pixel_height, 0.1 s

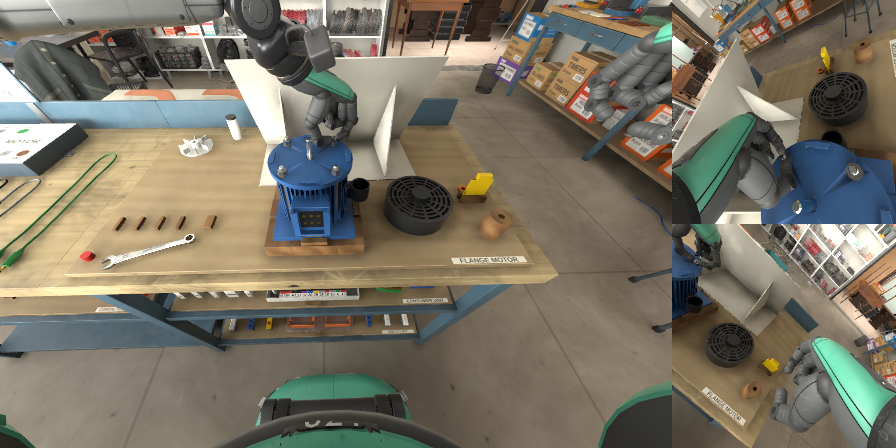R 321 134 247, 0 100 1, -21 -1 98, 11, tips 17 28 106, 18 65 107, 7 43 74, -10 40 66, -21 39 60. L -3 232 378, -1 100 -1, -78 -1 -63, 2, tips 18 -34 106, 18 -57 108, 6 -44 71, -10 -40 63, -21 -39 57. Base. Head -2 43. Camera 409, 0 78 62, 100 -1 0

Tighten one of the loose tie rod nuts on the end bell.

R611130275500500500499t500500500i500500500m500500500r500500500l501500500 L333142178500548499498t501486493i503514491m500500498r500500498l500500498 B500500500
